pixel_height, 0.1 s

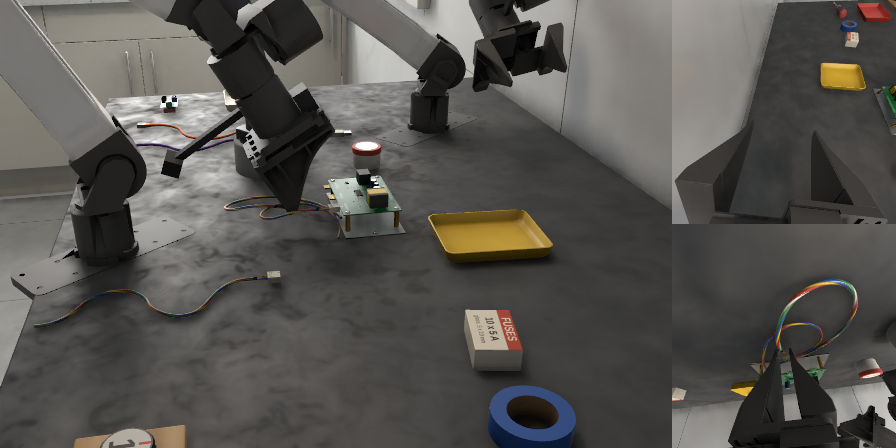R -62 355 797, 48 87 12, -24 0 97, 14. L 274 246 991, 23 57 -79, -97 21 -13, 75. Camera 379, 0 43 90, 100 1 0

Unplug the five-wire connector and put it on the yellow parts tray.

R292181051500495500490
